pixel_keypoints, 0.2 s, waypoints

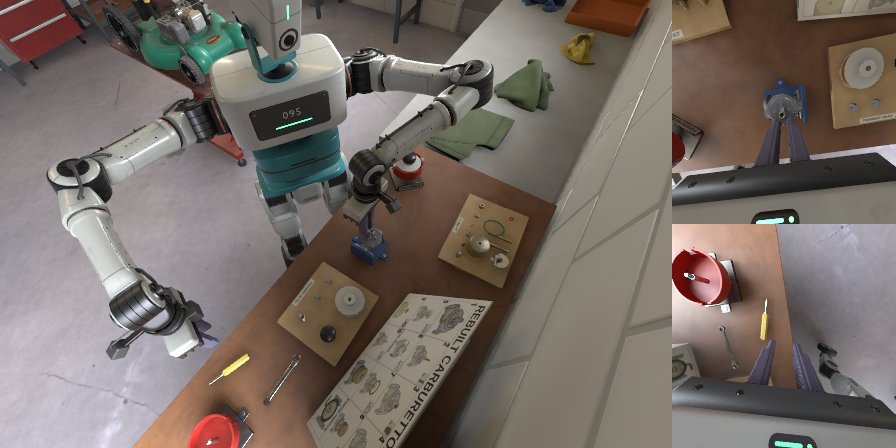R -302 262 712, 7 50 86, -58 -68 45, 32. L 85 10 867, 8 51 86, -61 71 -36, 14. Base. Camera 864, -7 -51 -86

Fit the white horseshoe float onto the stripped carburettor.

R346647500 L530464482522514476537487493 B500500500
